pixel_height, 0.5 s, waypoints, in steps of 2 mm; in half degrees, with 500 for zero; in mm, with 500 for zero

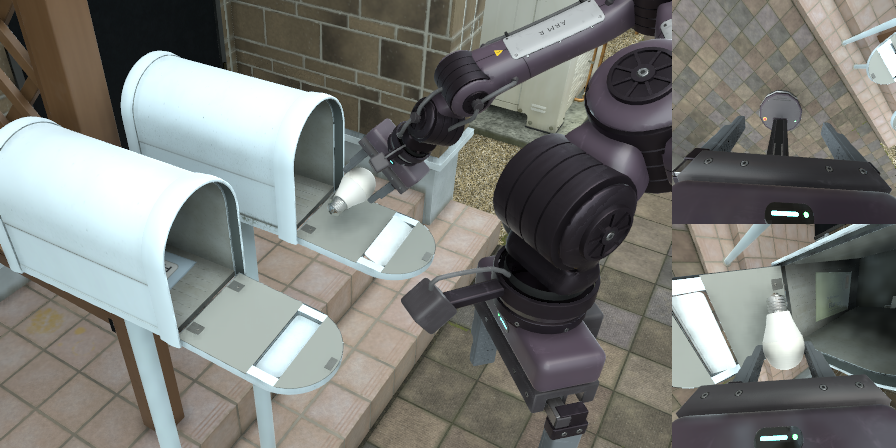R 44 693 980, -51 78 36, -63 -63 46, 57. L 140 465 341, 0 100 0, -22 0 98, 110. Camera 1835, 0 63 78, 100 0 0

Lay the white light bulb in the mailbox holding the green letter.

R315177562501501500497 L509406685500500500500
